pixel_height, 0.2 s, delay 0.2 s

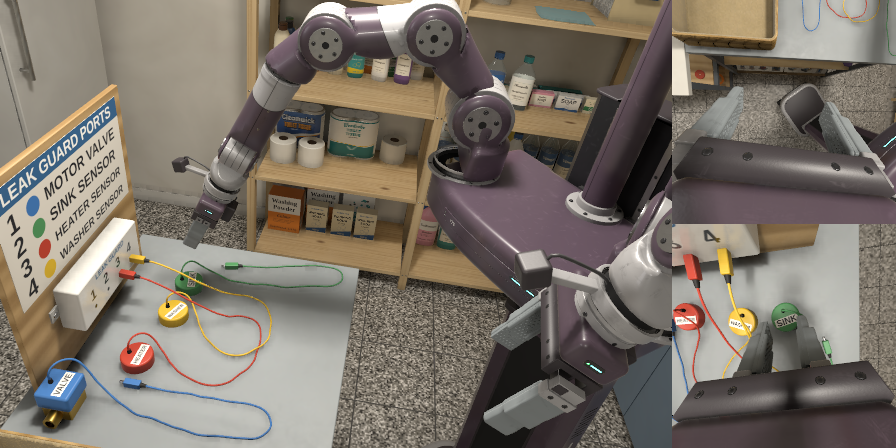R -226 689 885, -42 91 2, 6 0 100, 32. L 212 421 351, -40 90 18, 28 -6 96, 94. Base. Camera 832, 6 58 81, 100 -10 0

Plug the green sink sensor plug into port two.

R232237101500487499500 L505373412500500500500 B500500500
